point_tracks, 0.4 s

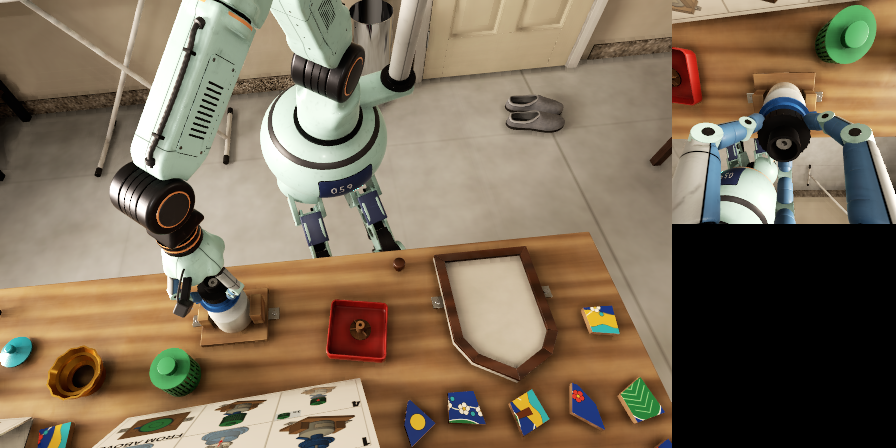R -208 105 736, 6 55 83, -89 -34 30, 50, tips 0 -33 146, 28 16 146, -28 18 146. Base. Camera 810, -6 -55 -83
0: (189.4, 249.2, 0.636)
1: (230.4, 292.1, 0.725)
2: (197.5, 276.4, 0.746)
3: (0.000, -0.033, 0.146)
4: (0.028, 0.016, 0.146)
5: (-0.028, 0.018, 0.146)
base: (0.000, 0.000, 0.000)

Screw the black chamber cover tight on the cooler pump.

0: (189.3, 248.1, 0.636)
1: (221.3, 295.0, 0.722)
2: (206.1, 272.3, 0.748)
3: (0.000, 0.003, 0.128)
4: (-0.013, -0.008, 0.117)
5: (0.012, -0.007, 0.118)
